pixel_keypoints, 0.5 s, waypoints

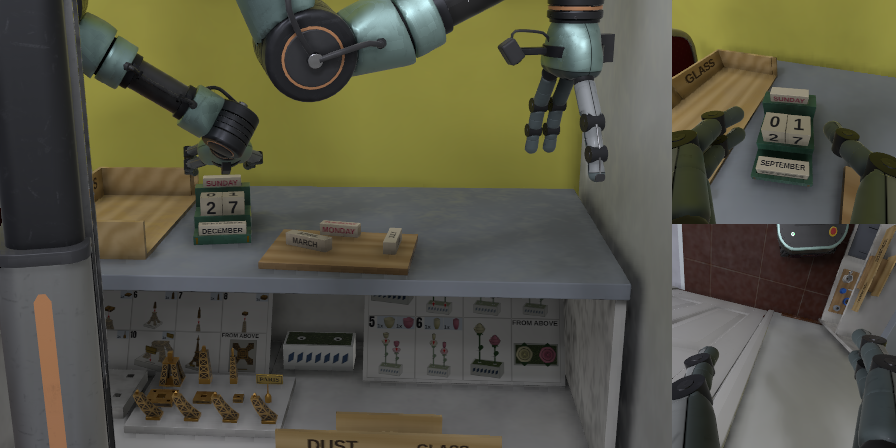R 262 -80 1065, 1 96 29, -20 -28 94, 126, tips 0 -75 146, 12 74 147, -12 74 147. L -205 -106 1671, -18 17 97, 98 -2 19, 78, tips 0 48 146, 12 -47 147, -12 -47 147. Base. Camera 519, -1 -96 -29

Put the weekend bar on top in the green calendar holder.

done
